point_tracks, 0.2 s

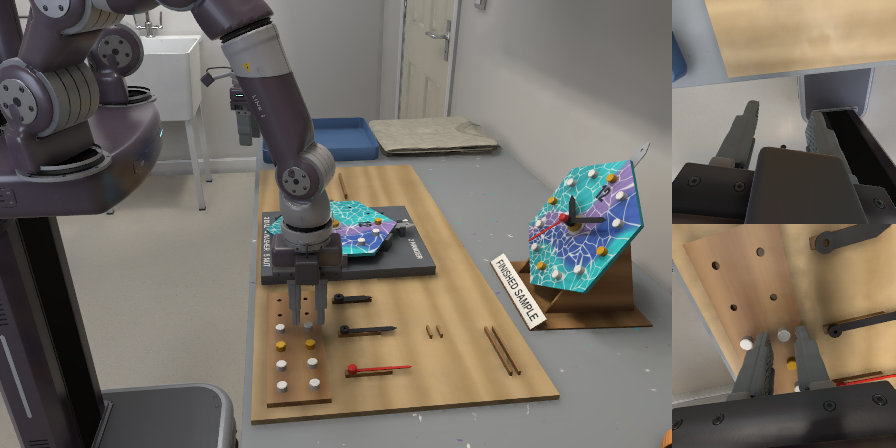R -41 131 801, -1 89 46, 100 -1 4, 25. L -201 -206 1275, -1 89 46, -19 45 -87, 51. Base. Camera 530, 0 -89 -46
0: (306.0, 240.8, 0.746)
1: (292.0, 312.3, 0.800)
2: (322.5, 311.8, 0.802)
10: (245.6, 83.7, 1.220)
11: (244.2, 140.0, 1.244)
12: (253.9, 130.7, 1.306)
base: (0.000, 0.000, 0.000)

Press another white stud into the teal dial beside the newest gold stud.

0: (306.6, 240.5, 0.746)
1: (292.5, 311.9, 0.800)
2: (323.0, 311.4, 0.802)
